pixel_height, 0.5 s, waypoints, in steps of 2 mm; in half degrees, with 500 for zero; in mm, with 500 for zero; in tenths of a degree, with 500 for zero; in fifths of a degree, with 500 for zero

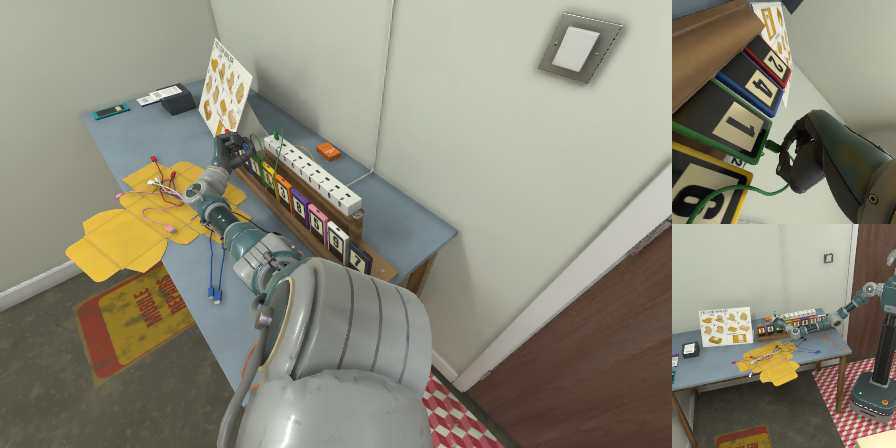R -229 480 741, 79 -18 59, -61 -12 78, 0, tips 16 39 107, 19 52 109, 7 45 63, -10 43 56, -22 42 50. Base. Head -85 48. Camera 1470, 0 74 67, 100 0 0

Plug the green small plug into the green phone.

R253143491489500492501t504518488i504483487m500500500r500499501l500500500 B500500500
